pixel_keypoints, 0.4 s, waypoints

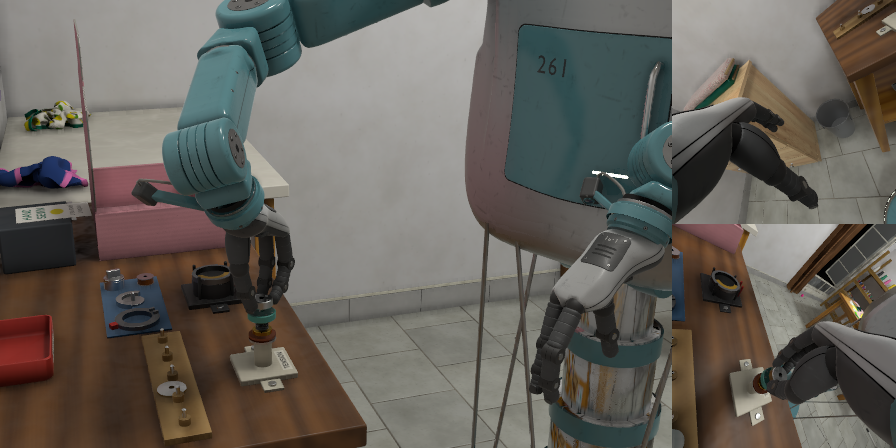R -90 85 997, 0 95 32, 51 -28 81, 19, tips 15 30 124, 24 62 126, 7 64 125. L 240 140 835, 0 94 33, 75 -22 63, 96, tips 15 12 123, 21 -106 124, 4 -106 125. Camera 1306, 0 -94 -33

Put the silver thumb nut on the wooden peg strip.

R421458496420608502427596492t500518495i498492497m499492497 L751540500
